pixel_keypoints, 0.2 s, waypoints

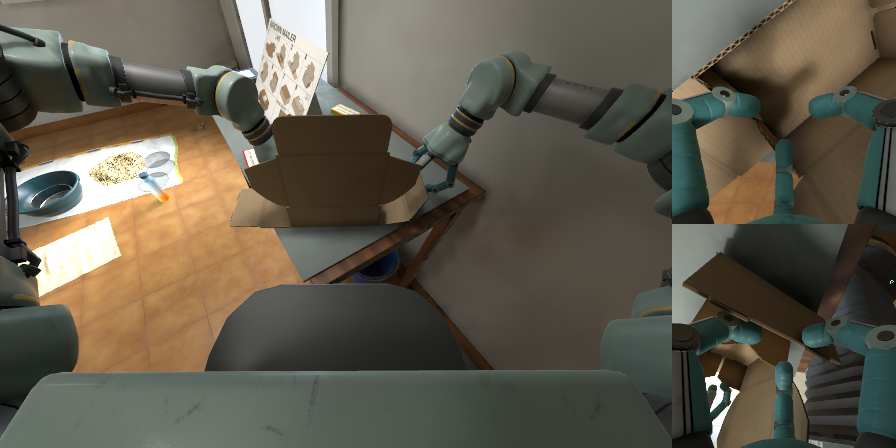R 196 -100 556, -35 62 71, 11 77 -62, 39, tips 0 -29 133, 21 14 132, -25 15 132. L -89 -100 573, 42 54 73, 91 -22 -35, 47, tips 0 32 132, 28 -15 133, -28 -16 133. Base. Head 0 54. Camera 495, 0 -59 -81

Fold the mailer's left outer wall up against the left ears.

R638371523597423515610444535t500500500i496500498m500500500 L436388510478436505454449510i499497501m499498501 B500500500 E499500
